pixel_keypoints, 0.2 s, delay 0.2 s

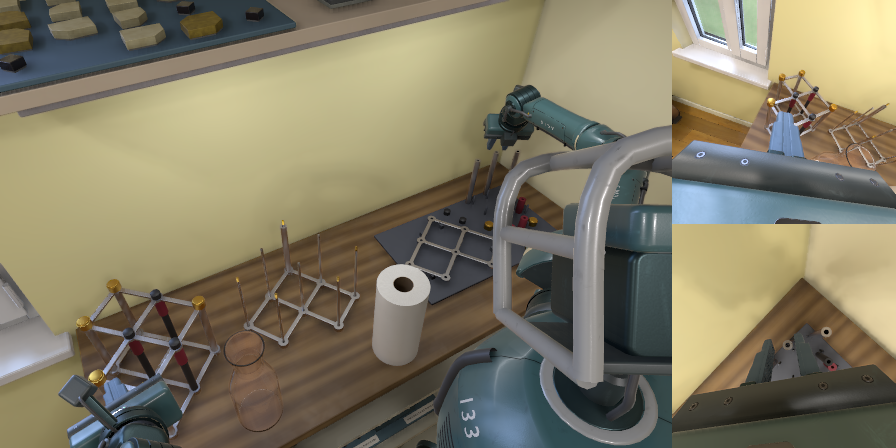R 435 -213 1271, 5 31 95, 100 5 -6, 29. L -294 221 628, -54 -11 84, 78 -44 44, 0. Base. Camera 906, -1 -73 -69

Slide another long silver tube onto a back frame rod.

R672356511650387510668389510
